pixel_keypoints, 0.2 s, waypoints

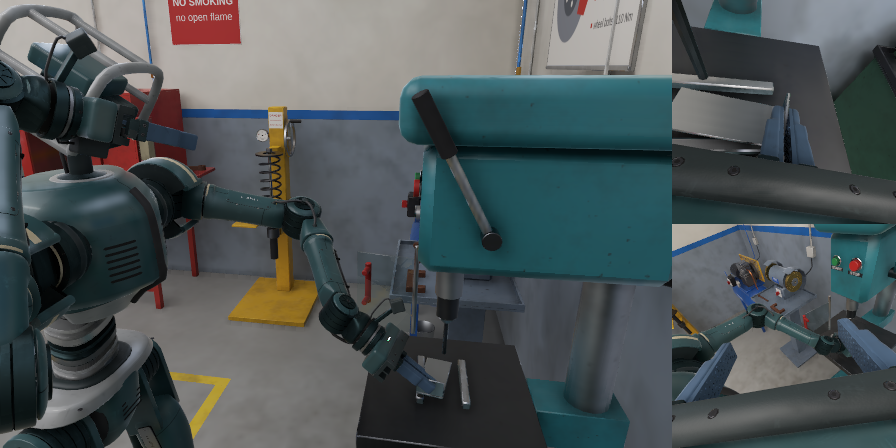R -242 -123 659, 62 8 78, 75 22 -62, 110. L 170 295 867, 79 60 -12, -36 29 -89, 4. Camera 1535, -1 -95 -32

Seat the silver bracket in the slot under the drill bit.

R238336500 L549679488602739504602730499
